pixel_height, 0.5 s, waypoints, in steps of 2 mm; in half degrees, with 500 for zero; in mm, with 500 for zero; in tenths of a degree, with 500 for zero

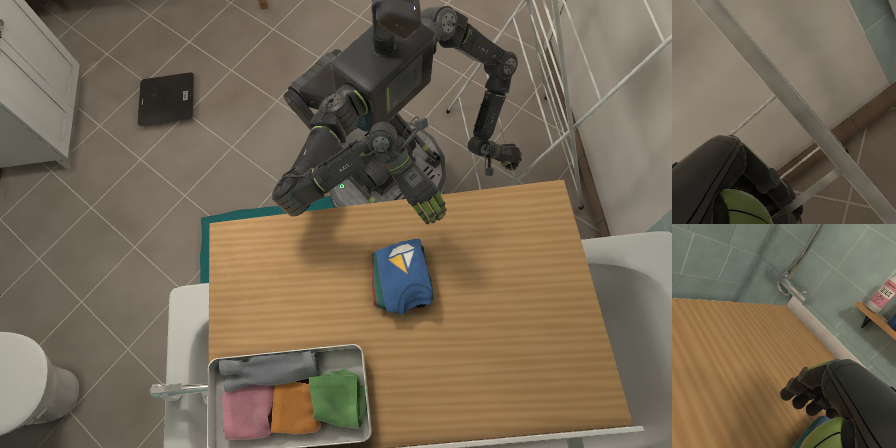R 102 1246 559, 20 97 -11, 58 -21 -79, 80, tips 15 -1 124, 21 94 126, 4 94 125, -12 95 122, -27 95 107. L 486 1887 978, 24 97 0, -97 24 -5, 0, tips 16 -42 123, 21 -50 125, 4 -45 123, -12 -47 121, -28 -52 109. Base. Camera 2248, -10 92 38, 99 11 0

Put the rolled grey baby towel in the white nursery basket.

R428201501500500500501t500500500i500500500m500500500r500500500l500501500 L511166179500500500500t500487495i499509497m500502499r500501500l500502500 B500500500
